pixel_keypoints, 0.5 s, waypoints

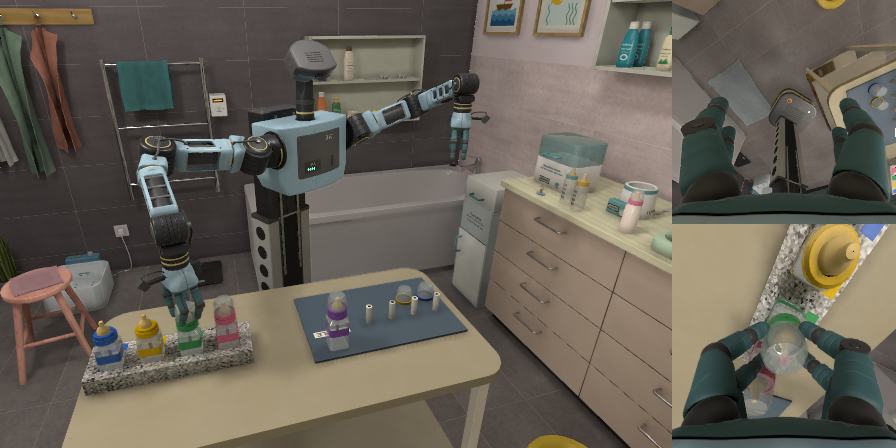R -357 211 998, 0 91 42, -69 -30 66, 29, tips 19 -22 131, 19 23 131, -19 23 130, -19 -23 131. L 422 -255 1462, 0 91 42, -21 41 -89, 112, tips 19 66 131, 19 -66 131, -19 -66 131, -19 66 131. Base. Camera 757, 0 -91 -42

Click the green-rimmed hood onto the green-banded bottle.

R344576512354645517348635506t499512496i500481494m501482494r501519494 L624337502 B500500500
